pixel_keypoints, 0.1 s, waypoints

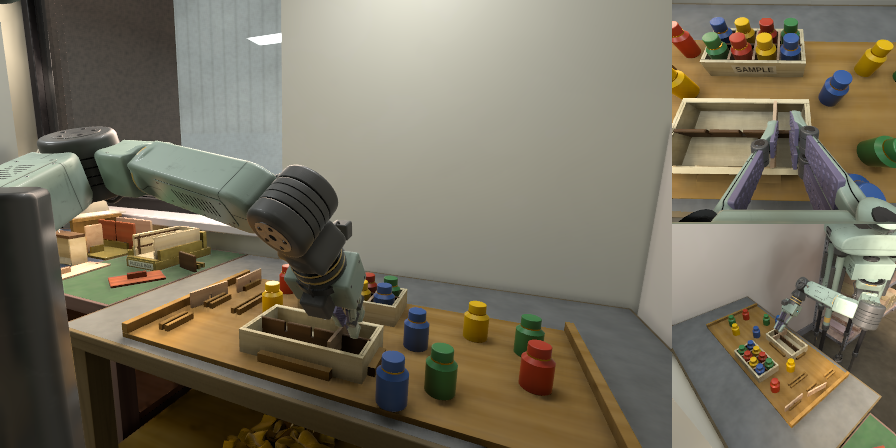R 17 142 527, 24 63 74, 92 8 -37, 14. Base. Camera 310, 2 -99 -17

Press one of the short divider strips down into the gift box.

R489585504500643502521649502 B500500500
